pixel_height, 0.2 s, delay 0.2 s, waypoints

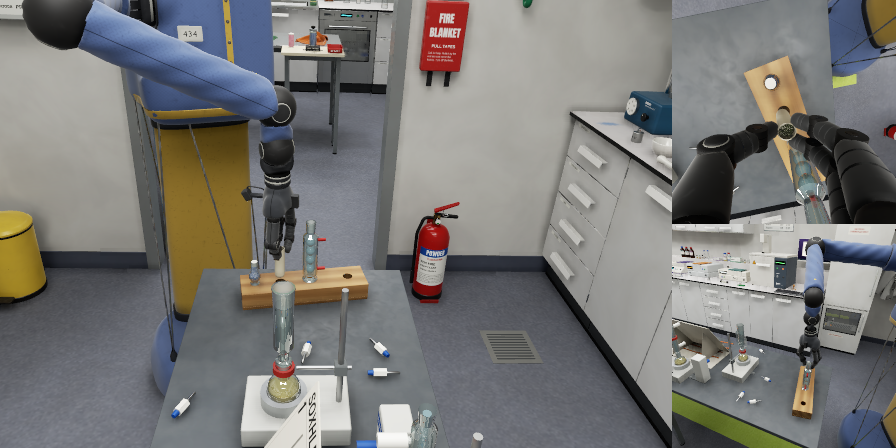R -110 689 1169, 1 100 6, 20 -6 98, 13, tips 0 -18 176, 15 18 178, -15 17 178. Camera 838, 2 47 88, 100 -4 0

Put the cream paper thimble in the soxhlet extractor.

R274236190500500500487t500508497i500492497m500494498
